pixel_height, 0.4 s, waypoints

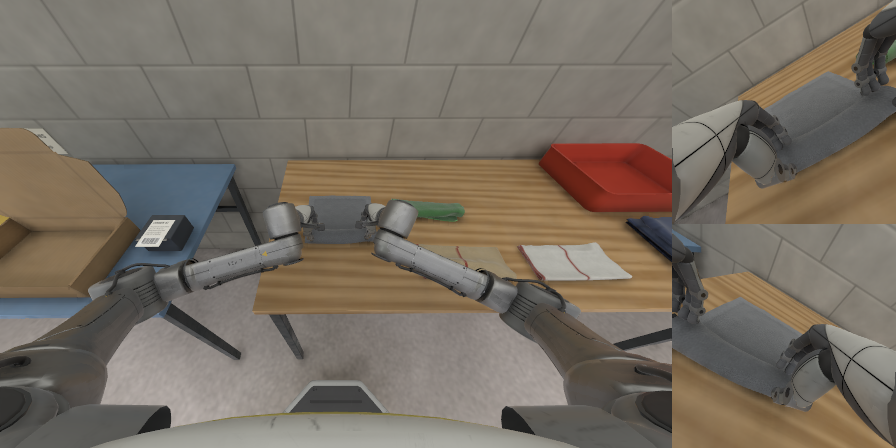R 102 584 484, -14 99 7, -2 -7 100, 30, tips 15 28 134, 25 74 135, 6 74 135, -11 75 132. L -79 585 476, 15 99 7, -3 7 -100, 30, tips 15 -27 134, 25 -74 135, 6 -74 135, -12 -75 131. Base. Head 0 49. Camera 643, 0 75 66, 100 0 0

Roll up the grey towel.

R364236034519502500499t500500500i500500500m500500500r500500500 L312237032520498500499t500500500m500500500r500500500 B500500500
